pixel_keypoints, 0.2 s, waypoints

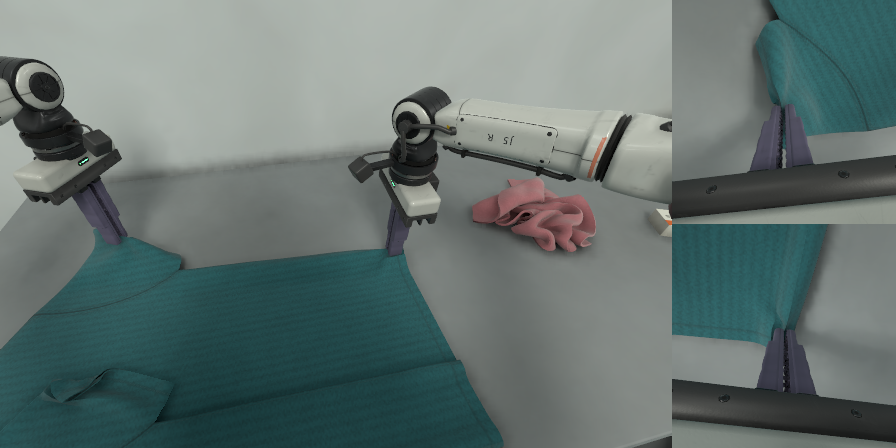R 108 41 613, -2 70 71, -22 -70 68, 3. L -392 19 584, 0 75 66, -21 65 -73, 5. Base. Head 0 41. Camera 627, 0 -75 -66

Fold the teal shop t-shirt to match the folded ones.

R570456477560534487557524480 L232418440265518444276499453 B500500500
